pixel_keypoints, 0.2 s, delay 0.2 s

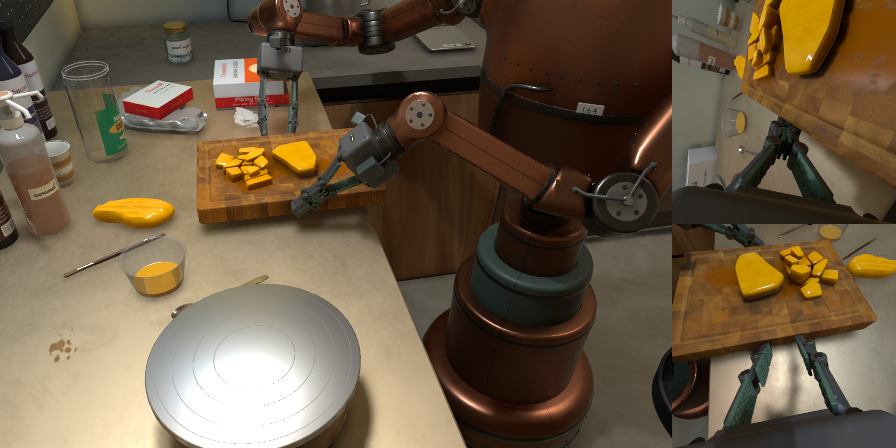R -128 -207 1224, -3 100 -6, -96 -4 -27, 45. L -62 -34 1010, -78 55 31, 61 55 57, 0. Camera 1526, 0 -80 -60

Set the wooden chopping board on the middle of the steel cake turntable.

R443260477455343472427339473 L517377493468436499459423496
